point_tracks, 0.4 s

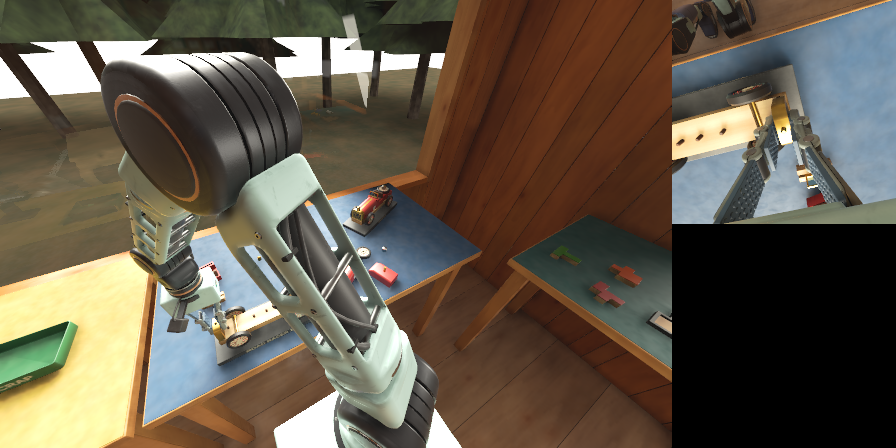R -312 262 585, -1 75 66, -89 30 -35, 15. Base. Camera 677, 0 -76 -65
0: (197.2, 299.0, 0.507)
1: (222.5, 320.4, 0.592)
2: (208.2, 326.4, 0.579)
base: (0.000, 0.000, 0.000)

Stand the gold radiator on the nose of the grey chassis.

0: (197.5, 299.4, 0.507)
1: (225.6, 319.4, 0.595)
2: (205.4, 328.0, 0.577)
